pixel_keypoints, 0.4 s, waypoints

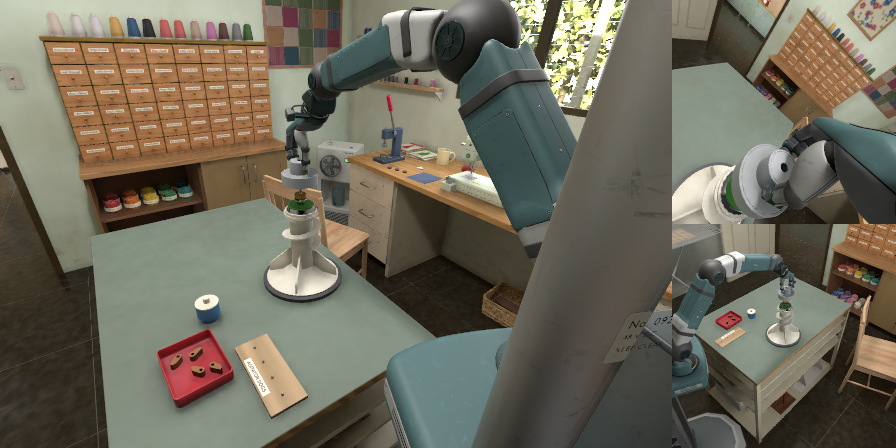R -96 -157 878, -2 89 46, -53 -40 75, 43, tips 15 17 125, 21 75 125, 4 75 125. Base. Camera 635, 2 -89 -46

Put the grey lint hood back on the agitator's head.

R462354514467427520459418507t501514498i500491499m500495499 B500500500
